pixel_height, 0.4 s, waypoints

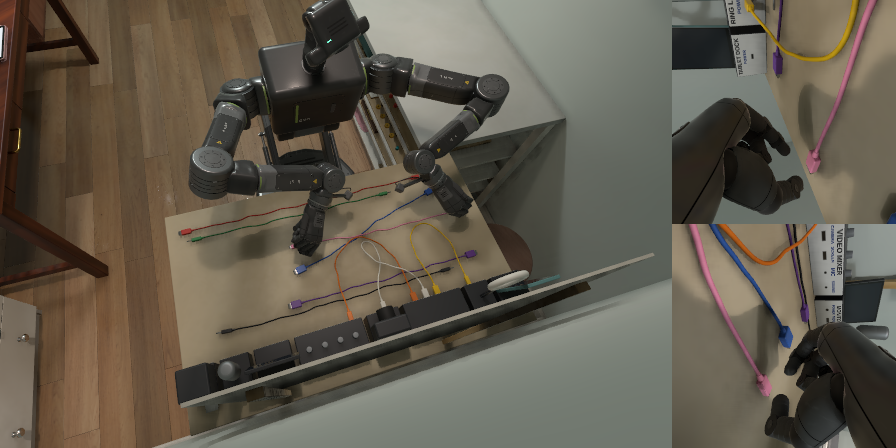R -61 972 396, -65 74 -17, 26 1 -97, 11, tips 17 28 106, 18 66 107, 7 44 75, -10 40 66, -22 39 60. L 447 960 531, 75 63 21, -27 0 96, 14, tips 15 -27 124, 15 -67 126, 6 -44 75, -10 -40 66, -21 -39 60. Base. Camera 997, 5 90 43, 100 -6 0

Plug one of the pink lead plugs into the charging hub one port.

R295246000499501500499t500499500i500500500m500500500r500500500l500500500 L457208012499499500499t500500500i500499500m500501500r500500500l499500500
